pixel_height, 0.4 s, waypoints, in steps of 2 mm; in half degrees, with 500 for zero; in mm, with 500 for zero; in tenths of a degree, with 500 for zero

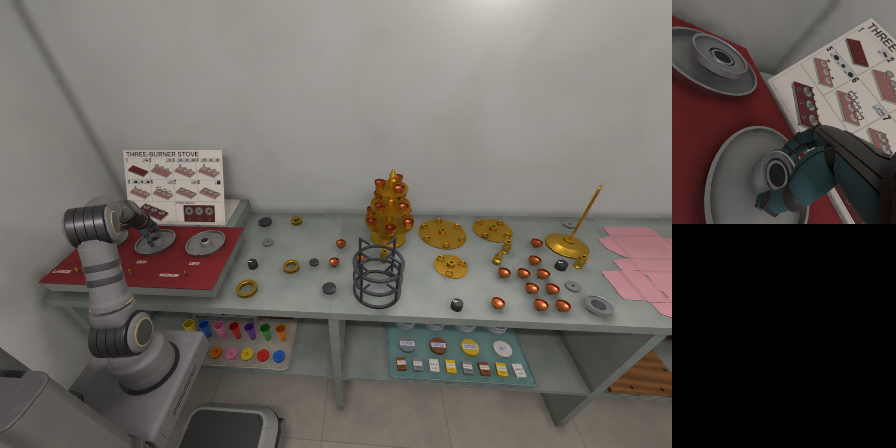R -727 713 867, 2 100 0, -31 1 95, 51, tips 13 6 105, 17 70 106, 3 71 105. Base. Camera 1678, -3 61 79, 100 4 0

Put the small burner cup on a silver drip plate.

R153237482499501501486t500503500i500498500m500498500 B500501500
